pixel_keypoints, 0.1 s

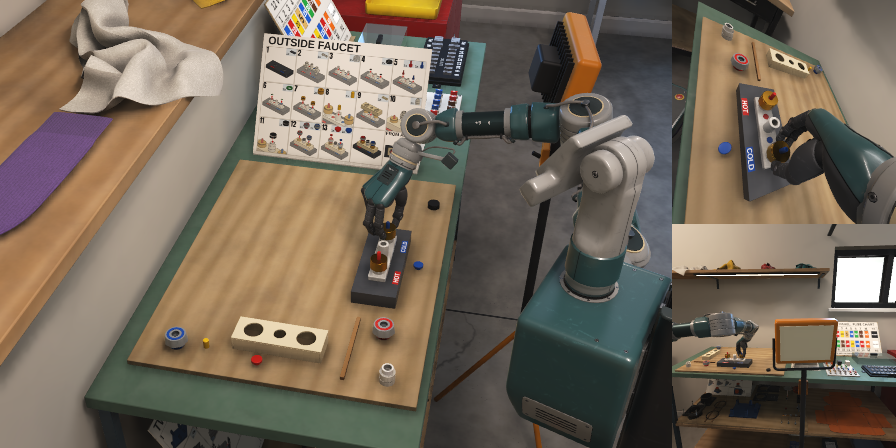R 107 7 1752, 3 79 61, -75 42 -51, 27, tips 15 24 125, 24 67 126, 6 66 125, -10 43 56, -22 42 51. Base. Camera 1152, 0 -80 -60

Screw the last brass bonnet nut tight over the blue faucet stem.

R551434500558503495543507505t504520495i498491498m500493498r500500500l500500500 B500500500
